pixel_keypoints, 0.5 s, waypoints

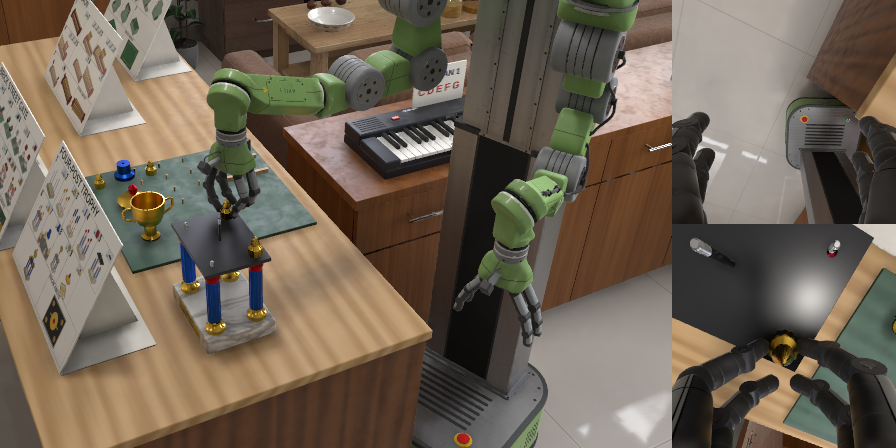R -214 -39 1741, -6 83 55, -83 -35 44, 22, tips 19 -20 146, 18 19 146, -18 13 145, -18 -13 145. L 303 175 1589, -4 81 58, -78 -39 49, 126, tips 18 74 147, 18 -74 147, -18 -74 147, -18 74 147. Base. Camera 1956, 4 -82 -58

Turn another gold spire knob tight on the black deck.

R399399494400481494398470496t500515495i500479492m500486494r500514494 L669563500 B499500500
